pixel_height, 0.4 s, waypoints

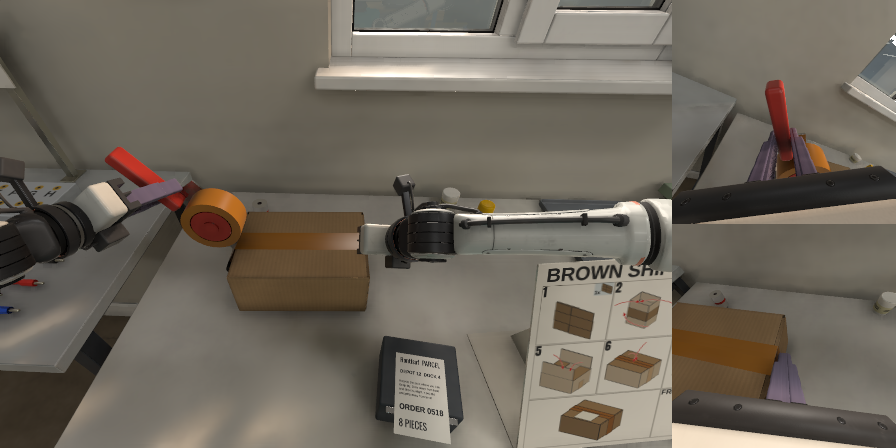R 76 481 447, -19 76 63, 98 17 10, 0. L -304 338 450, 25 35 90, 81 -59 0, 22. Base. Head 0 43. Camera 574, 0 68 73, 100 0 0

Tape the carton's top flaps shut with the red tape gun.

R371245094500500500501 L167189239501501499478 B500500500
